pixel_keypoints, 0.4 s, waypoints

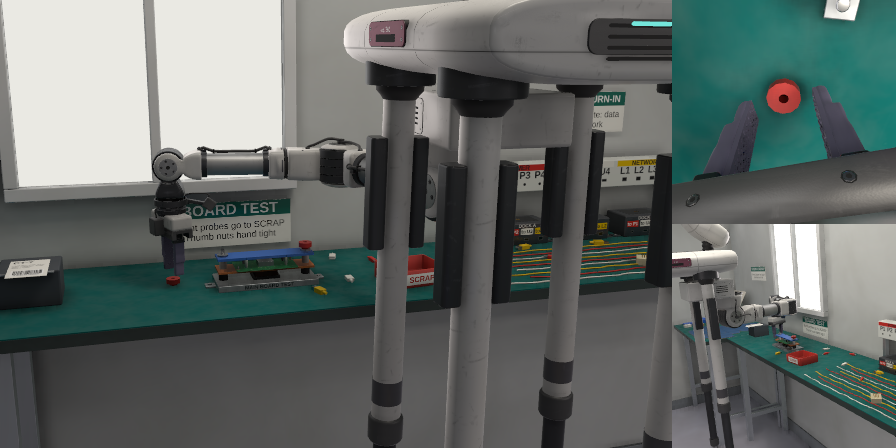R -353 92 1644, -1 97 25, 58 20 -79, 46. Base. Camera 520, 1 -97 -23

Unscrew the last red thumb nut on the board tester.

R358447498365521503357534492 B500500500
